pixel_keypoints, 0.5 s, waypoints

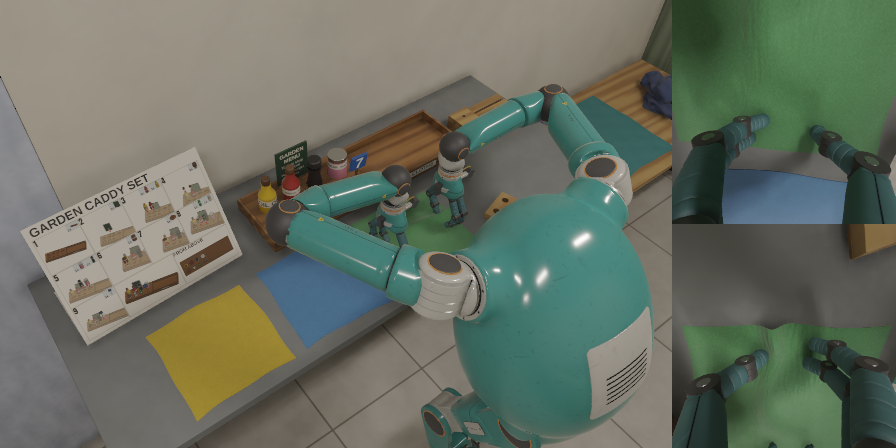R 286 -25 1686, 1 69 72, 61 57 -55, 40, tips 0 -26 144, 12 35 146, -12 28 146. L 136 57 1612, 0 67 75, 59 60 -54, 52, tips 0 37 146, 12 -24 146, -12 -39 146. Base. Camera 2074, 0 -67 -74

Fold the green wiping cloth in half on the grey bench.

R611437503603483497607489510t500535488i500462491m500467491 L555486502560545503544521500t500499500i500509500m500500500 B500500500
